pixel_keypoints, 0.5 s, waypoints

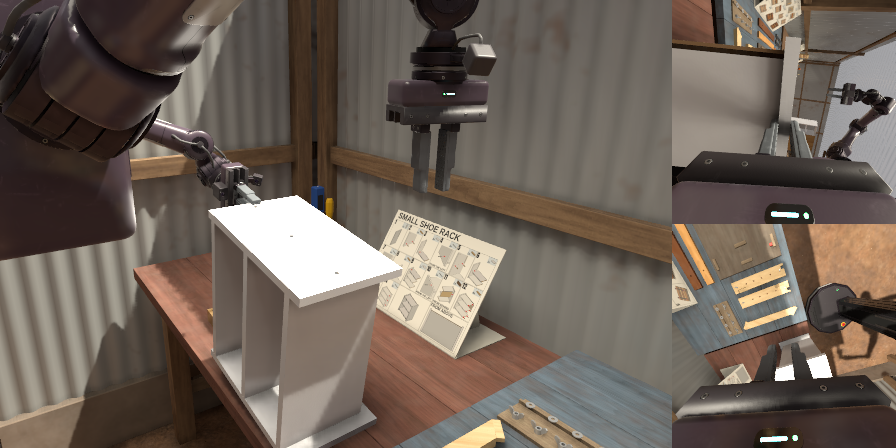R 118 -53 619, -1 95 31, -94 10 -33, 20. L -177 -39 1076, 58 43 -69, 12 -89 -45, 16. Base. Camera 711, 1 -95 -31

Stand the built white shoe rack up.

R598284501605432501576436501 L375377532398410548397421543 B500500501
